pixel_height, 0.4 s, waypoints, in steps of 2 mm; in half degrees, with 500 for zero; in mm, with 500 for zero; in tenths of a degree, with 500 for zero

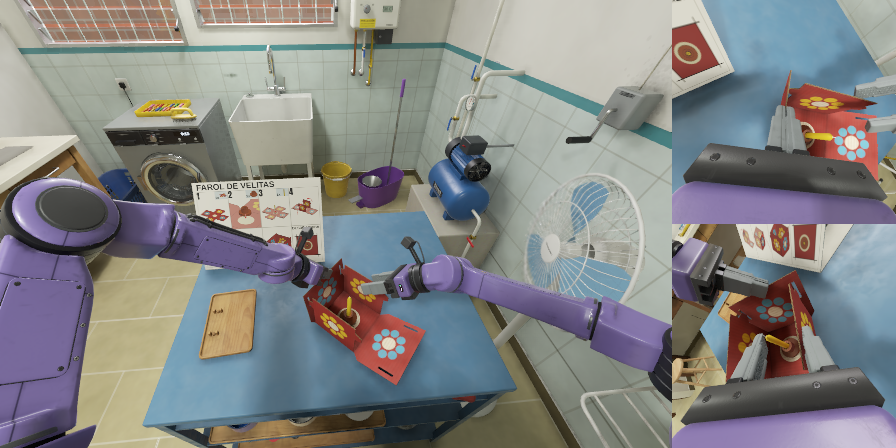R 97 589 408, -74 60 30, 58 35 74, 50. L -28 602 454, 49 75 44, 78 -16 -61, 1. Base. Camera 1518, 0 67 74, 100 0 0

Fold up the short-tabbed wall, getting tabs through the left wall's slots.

R371283465499500501500 L326272458501500502499 B500500500
